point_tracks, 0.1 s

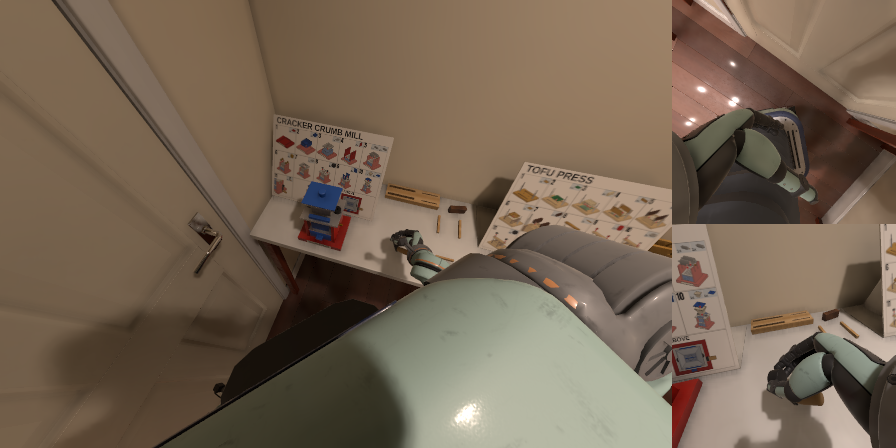R 193 42 715, -55 -5 84, 74 -49 46, 14, tips 13 25 104, 17 51 105, 3 52 105. L -262 526 784, 34 -39 85, 25 -84 -49, 81, tips 13 10 103, 18 -89 104, 3 -90 105. Base. Head -29 57. Camera 1562, 0 -54 -84
0: (429.1, 240.5, 0.615)
1: (392.0, 239.0, 0.707)
2: (398.5, 233.5, 0.723)
3: (0.013, 0.025, 0.104)
4: (0.017, 0.051, 0.105)
5: (0.003, 0.052, 0.105)
10: (235.6, 411.3, 0.682)
11: (261.6, 365.7, 0.760)
12: (259.0, 380.4, 0.809)
13: (0.013, 0.010, 0.103)
14: (0.018, -0.089, 0.104)
15: (0.003, -0.090, 0.105)
base: (0.000, 0.000, 0.000)
head: (-0.499, 0.999)

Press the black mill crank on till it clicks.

0: (419.9, 238.5, 0.627)
1: (382.8, 235.3, 0.712)
2: (386.2, 231.6, 0.722)
3: (0.014, 0.041, 0.099)
4: (0.017, 0.041, 0.101)
5: (0.004, 0.046, 0.103)
10: (235.6, 411.3, 0.682)
11: (261.6, 365.6, 0.760)
12: (259.0, 380.4, 0.809)
